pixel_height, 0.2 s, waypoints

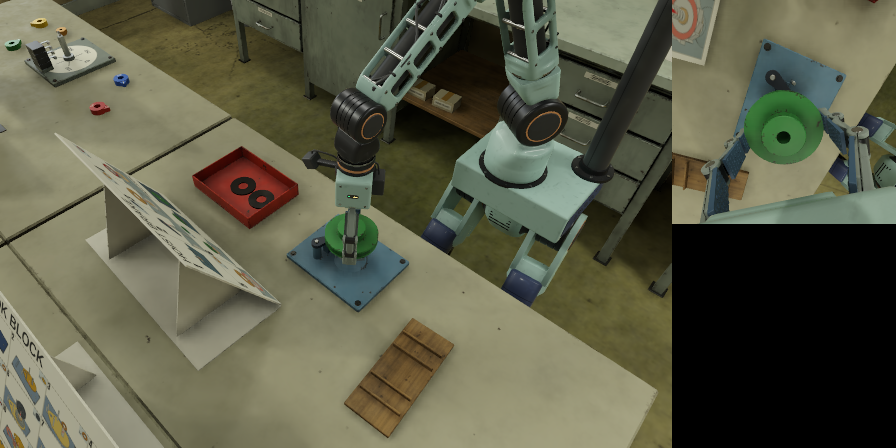R 34 747 649, -1 100 0, 10 0 99, 100. Base. Camera 835, 0 74 67, 100 0 0

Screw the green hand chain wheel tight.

R351235087499549500484 B500500500
